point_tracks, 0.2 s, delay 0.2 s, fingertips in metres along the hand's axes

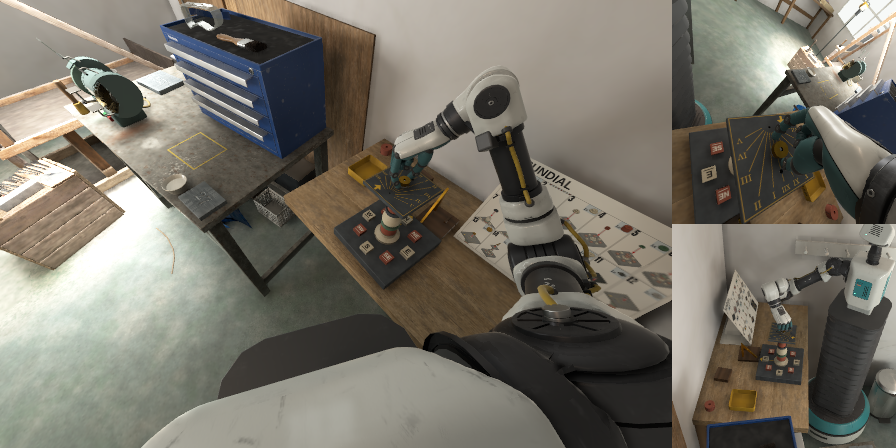R 164 -107 554, 2 58 82, -99 -8 9, 8, tips -1 31 124, 31 62 125, 6 45 69, -10 42 62, -21 40 56. Base. Camera 679, 0 -57 -82
0: (416.7, 133.5, 0.456)
1: (409.4, 178.6, 0.553)
2: (397.6, 177.9, 0.555)
3 thumb: (-0.001, 0.031, 0.124)
4 index: (0.031, 0.062, 0.125)
5 middle: (0.006, 0.045, 0.069)
6 ring: (-0.010, 0.042, 0.062)
7 little: (-0.021, 0.040, 0.056)
base: (0.000, 0.000, 0.000)

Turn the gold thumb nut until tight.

0: (416.7, 133.8, 0.457)
1: (407.8, 178.7, 0.554)
2: (399.3, 178.2, 0.555)
3 thumb: (0.013, 0.043, 0.123)
4 index: (0.023, 0.048, 0.122)
5 middle: (0.007, 0.045, 0.069)
6 ring: (-0.010, 0.042, 0.061)
